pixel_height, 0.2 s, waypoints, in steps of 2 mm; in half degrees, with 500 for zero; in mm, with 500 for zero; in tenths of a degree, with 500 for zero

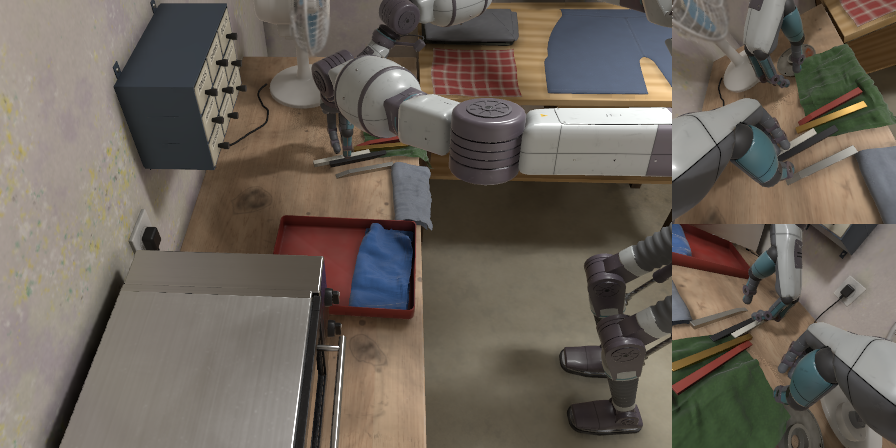R 31 981 1331, -2 100 -1, -88 -2 -48, 24, tips 21 36 153, 30 80 155, 6 80 155. L -19 978 1152, 8 95 -30, 24 -31 -92, 22, tips 21 -36 153, 30 -79 155, 6 -79 155. Base. Camera 1855, -3 74 67, 100 4 0

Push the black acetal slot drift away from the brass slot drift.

R362104437500500500499t500499501i500500500m500499500 L344150435500500500501t500500501m500500500 B500500500
